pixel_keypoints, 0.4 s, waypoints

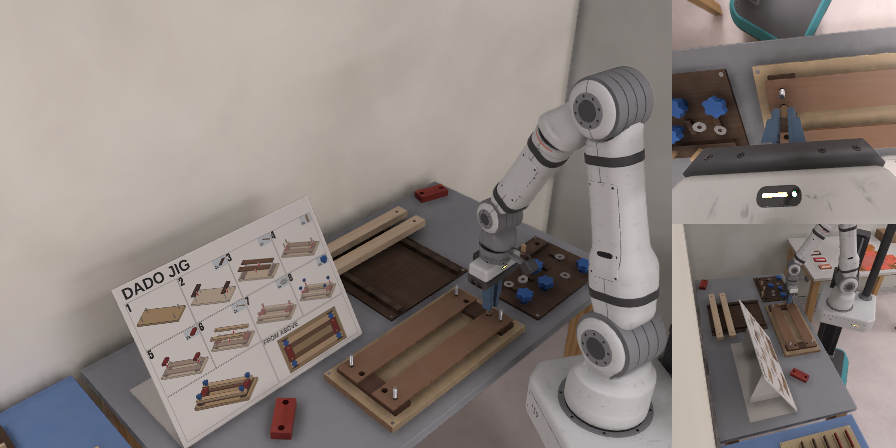R 327 166 1556, 3 83 55, -75 39 -54, 10. Base. Camera 1922, -4 -84 -55

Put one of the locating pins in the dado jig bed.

R657554504655618502649624506 B500500500
